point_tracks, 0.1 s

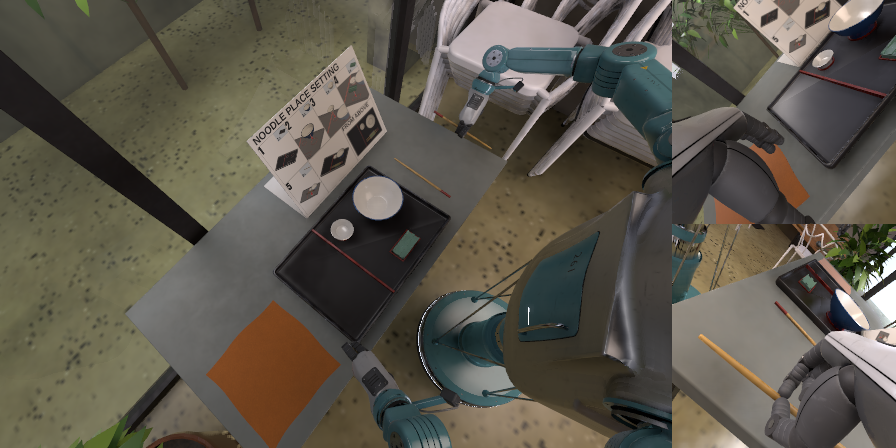R 413 -294 1018, 7 40 92, -61 74 -28, 0, tips 17 37 106, 19 53 108, 6 44 66. L 73 305 656, 6 40 91, 64 69 -34, 96, tips 15 12 123, 21 -106 124, 4 -106 125. Base. Camera 1681, -6 -40 -91
0: (474.8, 105.0, 0.908)
1: (463.7, 130.4, 1.021)
2: (460.7, 134.4, 1.016)
3: (0.017, 0.037, 0.106)
4: (0.019, 0.053, 0.108)
5: (0.006, 0.044, 0.066)
10: (372.4, 370.3, 0.546)
11: (389.0, 392.8, 0.636)
12: (351.4, 345.8, 0.676)
13: (0.015, 0.012, 0.123)
14: (0.021, -0.106, 0.124)
15: (0.004, -0.106, 0.125)
base: (0.000, 0.000, 0.000)

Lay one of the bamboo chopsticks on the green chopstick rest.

0: (474.8, 105.1, 0.908)
1: (463.7, 130.5, 1.021)
2: (460.6, 134.6, 1.015)
3: (0.019, 0.047, 0.100)
4: (0.021, 0.043, 0.101)
